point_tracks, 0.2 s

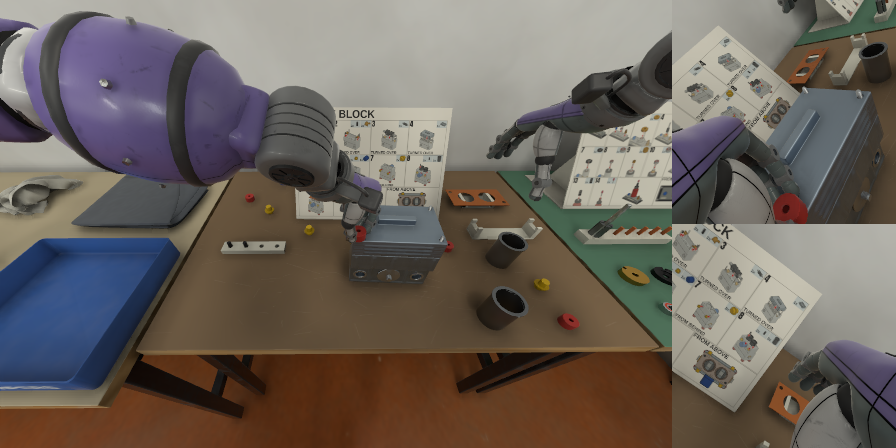R 319 -93 406, 0 71 70, 0 -70 71, 96, tips 15 -20 119, 21 113 120, 4 114 121, -12 115 117. L 41 12 398, 2 73 68, -58 57 -58, 18, tips 13 -29 124, 24 -62 126, 6 -62 125, -10 -41 58. Base. Head 0 45. Camera 1264, 0 -71 -71
0: (556.9, 98.6, 0.321)
1: (530.6, 190.8, 0.365)
2: (494.7, 155.8, 0.447)
3: (0.015, -0.020, 0.119)
4: (0.021, 0.113, 0.120)
5: (0.004, 0.114, 0.121)
6: (-0.012, 0.115, 0.117)
10: (362.2, 169.3, 0.316)
11: (352.2, 236.0, 0.387)
12: (363.4, 223.5, 0.409)
13: (0.013, -0.029, 0.124)
14: (0.024, -0.062, 0.126)
15: (0.006, -0.062, 0.125)
16: (-0.010, -0.041, 0.058)
base: (0.000, 0.000, 0.000)
head: (0.000, 0.785)

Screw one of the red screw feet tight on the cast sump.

0: (557.5, 98.7, 0.321)
1: (531.0, 190.9, 0.365)
2: (495.0, 155.9, 0.447)
3: (0.015, -0.019, 0.119)
4: (0.021, 0.113, 0.119)
5: (0.004, 0.113, 0.121)
10: (363.9, 169.3, 0.316)
11: (353.7, 232.6, 0.393)
12: (364.4, 227.4, 0.402)
13: (0.019, -0.050, 0.117)
14: (0.022, -0.050, 0.122)
15: (0.005, -0.052, 0.121)
16: (-0.010, -0.041, 0.057)
head: (0.000, 0.783)
